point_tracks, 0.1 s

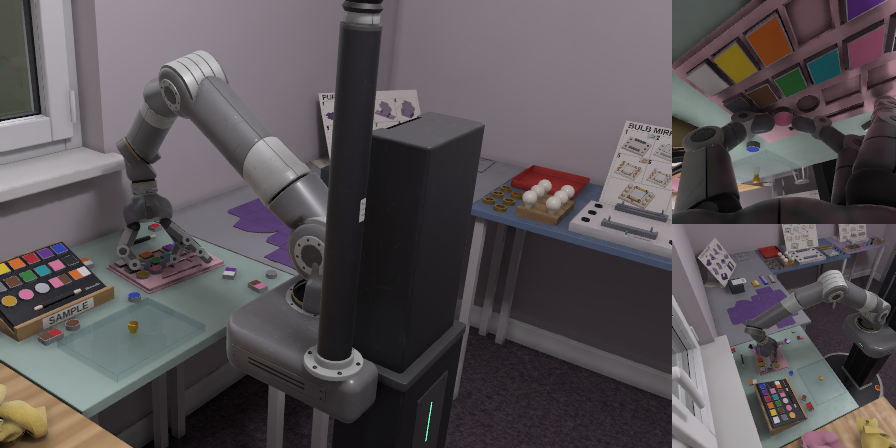R -426 103 1582, 11 99 12, 94 -14 30, 20, tips 0 -24 158, 30 118 163, 0 20 161, -30 118 163. Base. Camera 756, 7 -92 -39
0: (147.7, 216.3, 1.567)
1: (146.3, 267.7, 1.576)
2: (163.7, 265.0, 1.588)
3: (0.000, -0.024, 0.158)
4: (0.030, 0.118, 0.163)
5: (0.000, 0.020, 0.161)
6: (-0.030, 0.118, 0.163)
base: (0.000, 0.000, 0.000)

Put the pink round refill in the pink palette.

0: (147.7, 216.9, 1.568)
1: (146.5, 268.3, 1.577)
2: (163.5, 265.6, 1.588)
6: (-0.030, 0.118, 0.162)
